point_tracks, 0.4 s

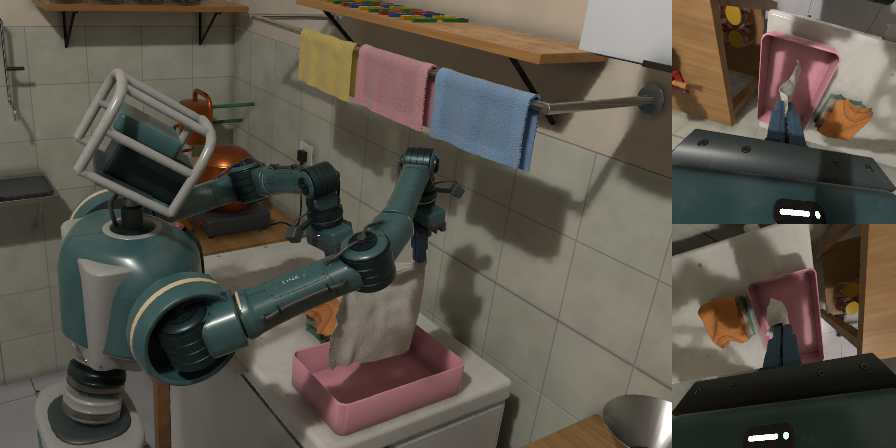R 175 66 1459, 5 89 45, 54 35 -77, 1. L 4 111 1369, 18 92 35, -52 -22 83, 2. Base. Camera 927, 8 -92 -39
0: (418.7, 202.6, 1.406)
1: (415.2, 252.4, 1.467)
2: (421.5, 256.3, 1.451)
10: (326.2, 223.1, 1.327)
11: (334.4, 277.5, 1.378)
12: (340.1, 280.6, 1.360)
base: (0.000, 0.000, 0.000)

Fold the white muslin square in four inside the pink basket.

0: (420.0, 204.4, 1.402)
1: (415.2, 253.3, 1.467)
2: (421.6, 257.8, 1.450)
10: (325.7, 220.0, 1.326)
11: (334.7, 274.3, 1.377)
12: (339.7, 277.4, 1.360)
